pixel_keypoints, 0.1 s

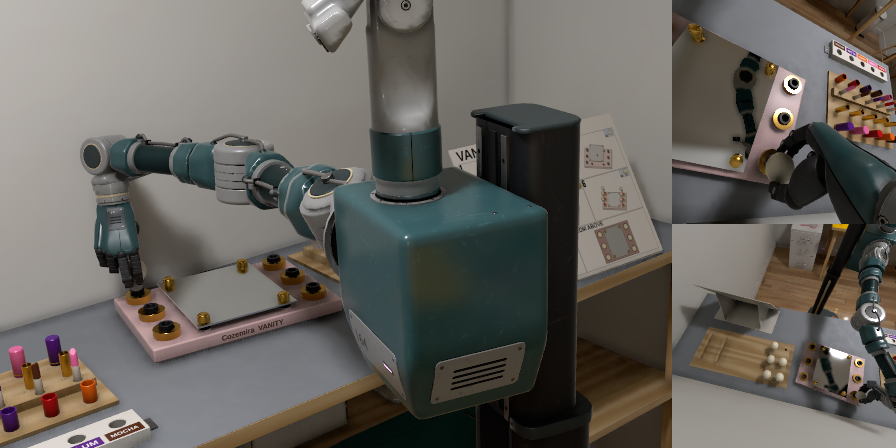R -377 85 1641, -1 72 70, 19 69 -70, 36, tips 15 20 124, 24 72 126, 6 72 125, -10 40 65, -21 39 59. Base. Camera 677, -7 -94 -32

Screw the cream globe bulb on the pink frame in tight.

R286498500299554497297578503t502523494i498485496m500488496r500500498l501500497 B500500500
